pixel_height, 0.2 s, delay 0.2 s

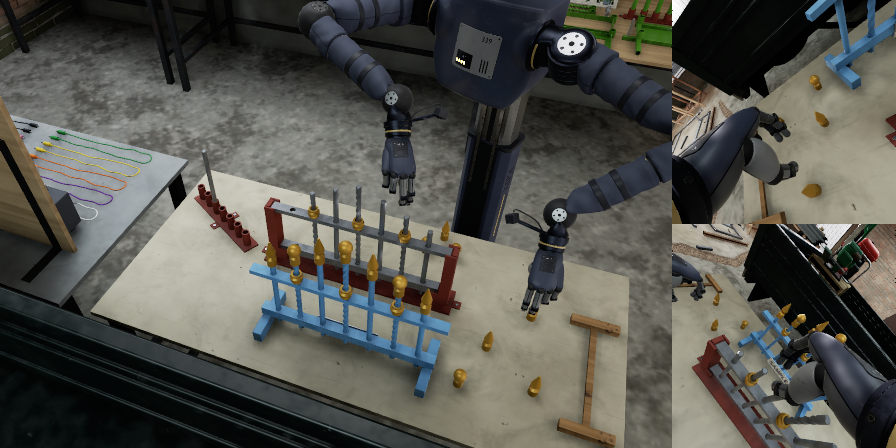R 150 910 995, 0 100 -9, 2 -9 -100, 26, tips 15 26 124, 24 67 125, 7 67 125, -10 40 66, -21 39 60. L 456 1109 835, 0 100 1, 31 0 95, 40, tips 15 -19 124, 24 -74 125, 6 -74 126, -10 -40 66, -21 -39 59. Base. Camera 1252, -1 71 70, 100 1 0

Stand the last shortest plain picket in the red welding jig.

R368169384500516500501t500500500i500500500m500500500r500500500l500500500 L529298143t500500500i500501500m500501500r500500500l500500500 B500500500
